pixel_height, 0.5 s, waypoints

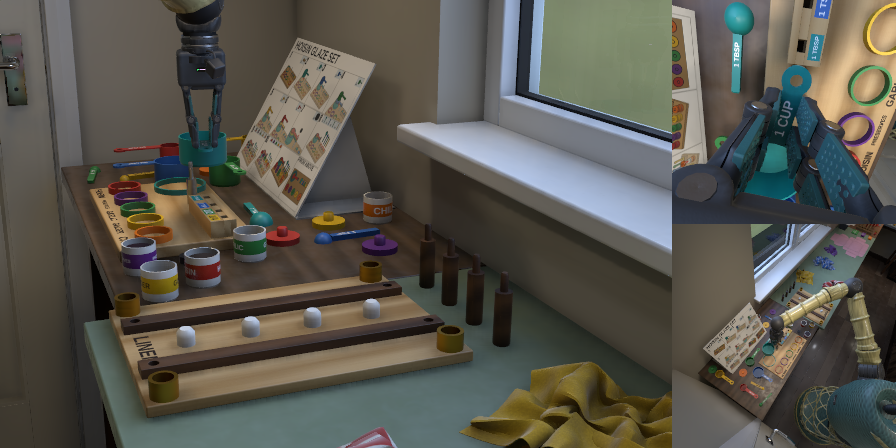R -231 353 1632, 0 100 -1, -98 0 -19, 18. Base. Camera 497, 0 30 95, 100 0 0

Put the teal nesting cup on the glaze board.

R186139129501480501493 B500500500
